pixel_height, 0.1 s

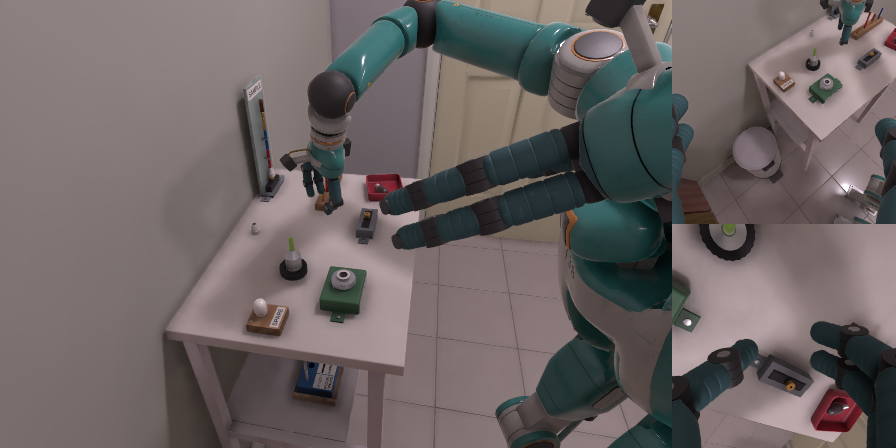R -44 445 712, -12 96 26, -45 -29 84, 37, tips 0 -27 146, 12 26 147, -12 27 146. L 98 160 262, -53 61 59, 79 10 60, 126, tips 0 75 145, 12 -74 147, -12 -74 147. Base. Camera 584, -2 58 81, 100 4 0

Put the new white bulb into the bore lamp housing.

R306211139496466489501t500500500i500500500m500500500 L481188424500500500500 B500500500
